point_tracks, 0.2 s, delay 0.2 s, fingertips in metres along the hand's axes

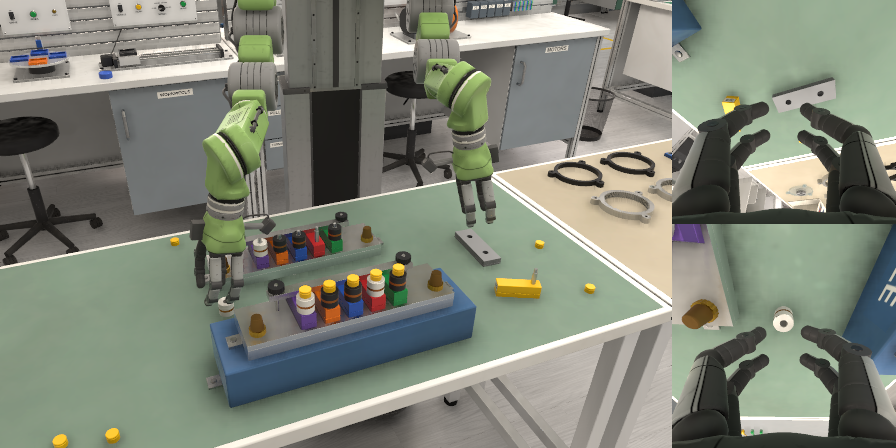R -211 113 1008, -19 88 43, 44 47 -77, 38, tips 19 -27 147, 18 27 147, -18 27 147, -18 -27 147. L 276 -23 1127, 22 84 50, 2 -52 86, 34, tips 18 25 147, 18 -25 147, -18 -24 147, -18 25 147. Base. Camera 680, 0 -85 -52
0: (221.8, 227.2, 0.957)
1: (210.1, 278.6, 1.030)
2: (219.2, 297.0, 0.986)
3 thumb: (0.019, -0.027, 0.147)
4 index: (0.018, 0.027, 0.147)
5 middle: (-0.018, 0.027, 0.147)
6 ring: (-0.018, -0.027, 0.147)
10: (470.2, 156.4, 1.066)
11: (473.5, 204.6, 1.150)
12: (478.9, 218.4, 1.104)
13 thumb: (0.018, 0.025, 0.147)
14 index: (0.018, -0.025, 0.147)
15 middle: (-0.018, -0.024, 0.147)
16 ring: (-0.018, 0.025, 0.147)
base: (0.000, 0.000, 0.000)

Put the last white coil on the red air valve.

0: (222.8, 241.9, 0.971)
1: (211.2, 291.7, 1.044)
2: (220.1, 310.3, 1.000)
6 ring: (-0.018, -0.026, 0.147)
10: (470.2, 156.5, 1.066)
11: (473.5, 204.6, 1.150)
12: (478.9, 218.5, 1.104)
13 thumb: (0.019, 0.025, 0.146)
15 middle: (-0.018, -0.025, 0.147)
